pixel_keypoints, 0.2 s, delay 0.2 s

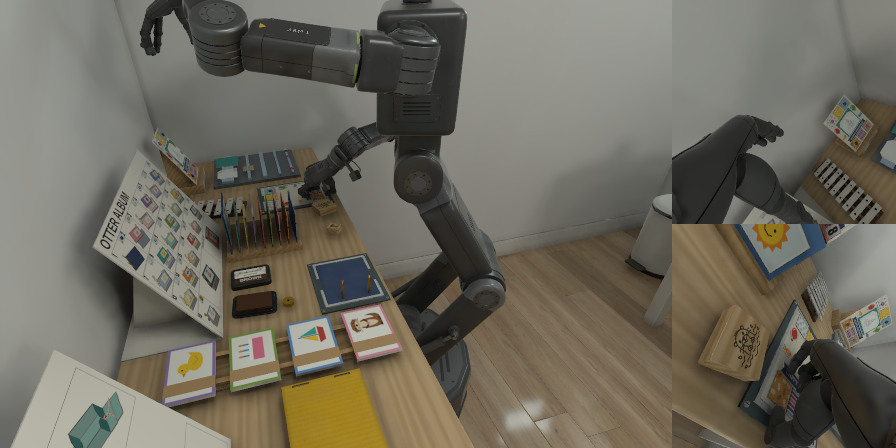R -59 -88 1274, -5 59 81, -97 16 -18, 28, tips 17 17 107, 17 76 108, 6 45 66, -10 41 58, -22 41 53. L -388 -428 978, 4 81 59, 98 7 -18, 96, tips 15 12 123, 21 -106 124, 4 -106 125, -13 -107 122, -28 -104 102. Base. Camera 1419, -5 -84 -54

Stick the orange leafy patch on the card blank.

R481414497490452498472456497t500501500i500501501m500500500r500500500l500499500 L327154500 B500500500
